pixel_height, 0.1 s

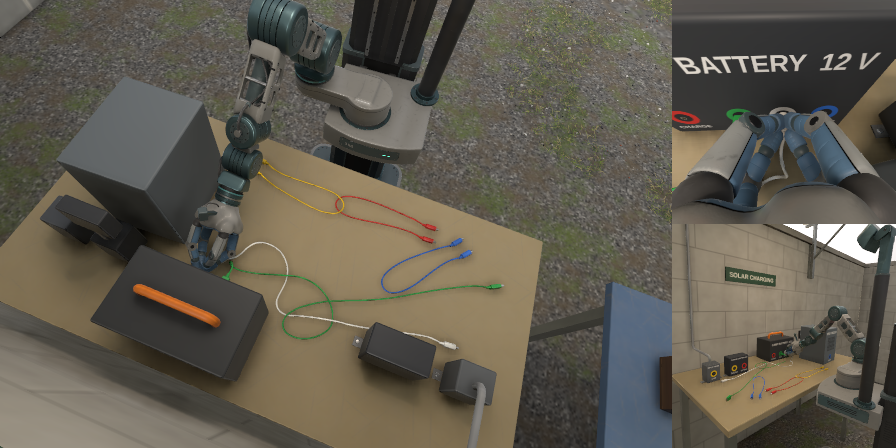R -237 856 282, -34 53 -78, -50 60 63, 4, tips 0 -8 159, 11 0 160, 0 14 156, -15 0 155. Base. Camera 922, 8 90 42, 100 -9 0

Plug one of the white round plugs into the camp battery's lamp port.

R202264065499500500513t500489498i509500497m500506501r495500502 B500500500
